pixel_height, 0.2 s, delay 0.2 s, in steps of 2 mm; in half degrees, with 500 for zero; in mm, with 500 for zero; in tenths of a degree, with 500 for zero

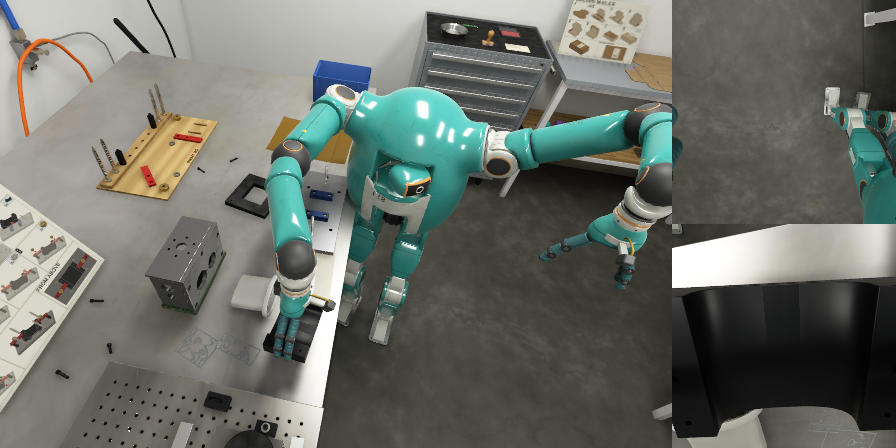R -30 789 398, 0 100 0, -28 0 -96, 126, tips 0 -82 141, 12 82 141, -12 82 141. L 566 612 453, 0 100 -1, -93 1 36, 126, tips 0 75 145, 12 -74 147, -12 -74 147. Base. Camera 1804, 6 75 66, 100 -8 0

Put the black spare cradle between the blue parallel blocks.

R295320508t500524508i500484506m500481507 L583266596 B476493488
